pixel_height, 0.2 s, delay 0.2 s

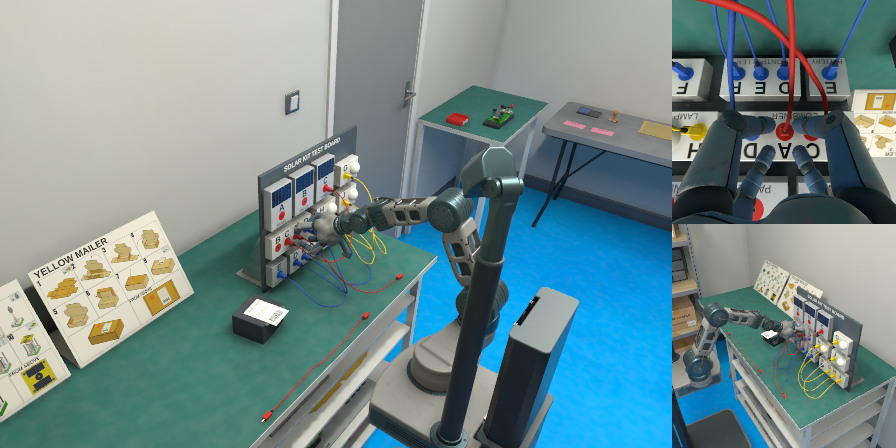R -55 1018 1534, -67 57 48, -74 -58 -34, 40, tips 0 -28 157, 28 0 158, 0 30 157, -30 0 158. Base. Camera 1214, 2 53 85, 100 -4 0

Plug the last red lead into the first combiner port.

R318233230491516490501t500500500i500500500m500501500r500500500 B500500500
